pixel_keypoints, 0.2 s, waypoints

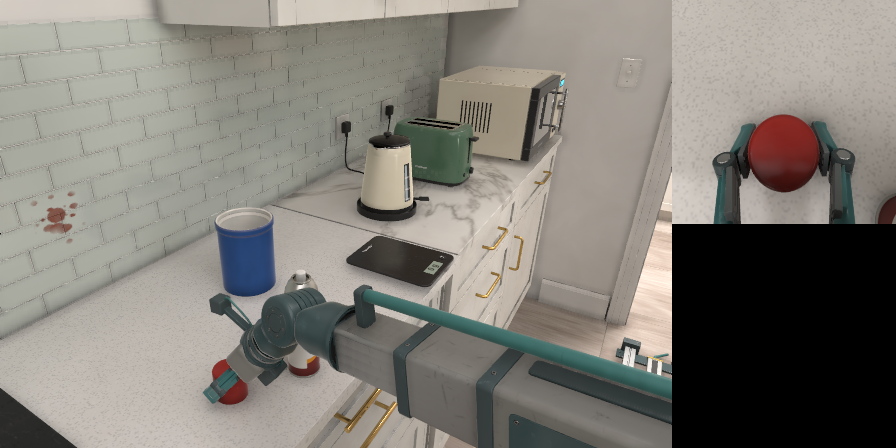R -180 257 808, -55 58 60, 48 -37 79, 53. Base. Camera 595, 0 -91 -42

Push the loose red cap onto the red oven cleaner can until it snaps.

R423686500377750505402715495
